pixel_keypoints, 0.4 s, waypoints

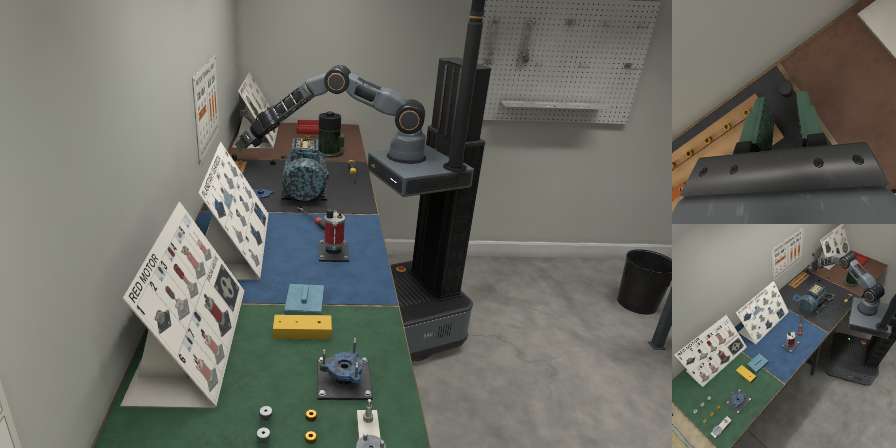R -404 -340 2350, -69 44 57, 43 -39 82, 29. Base. Camera 840, 4 -89 -45

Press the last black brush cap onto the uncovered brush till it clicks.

R414370516394394516400389515 B500500500
